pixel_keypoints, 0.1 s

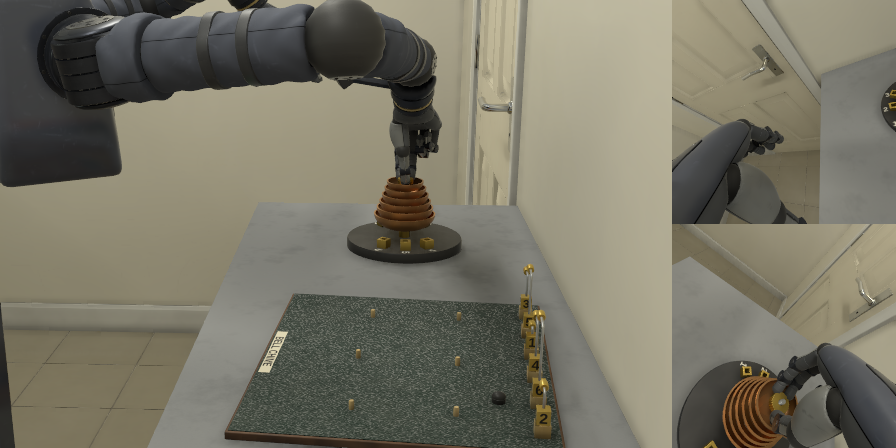R 110 -78 1560, 1 96 28, 14 -28 95, 17, tips 13 31 123, 23 62 124, 5 64 125, -10 42 56, -22 42 51. L -87 -260 1723, 0 96 28, -88 13 -45, 96, tips 15 12 123, 21 -106 124, 4 -106 125, -13 -107 122, -28 -104 102. Base. Camera 491, 0 -96 -29

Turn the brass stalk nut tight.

R569317500565429505570426495t505514496i499496499m500494498r500501499l501499501 L451178500 B500500500
